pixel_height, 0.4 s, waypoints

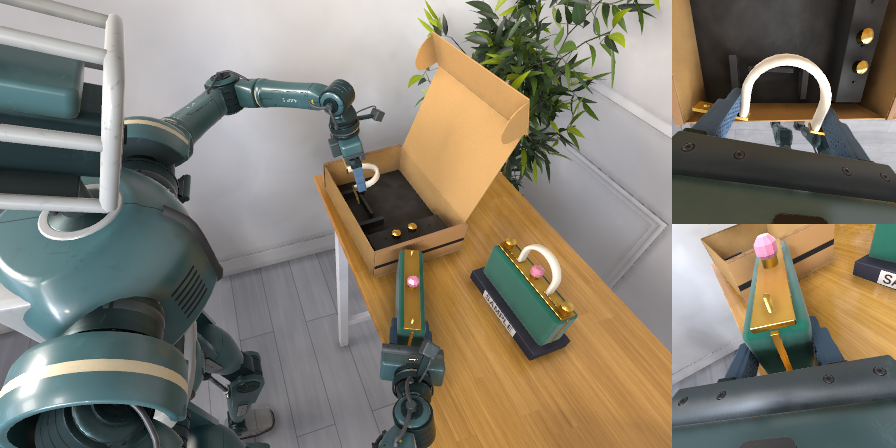R 133 723 383, 12 30 95, 99 0 -13, 52. L 38 631 750, 21 97 -8, 19 -12 -98, 91. Base. Camera 777, -2 73 68, 100 2 0

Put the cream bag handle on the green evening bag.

R408326050500499501490 L358172158493522473490 B500500500
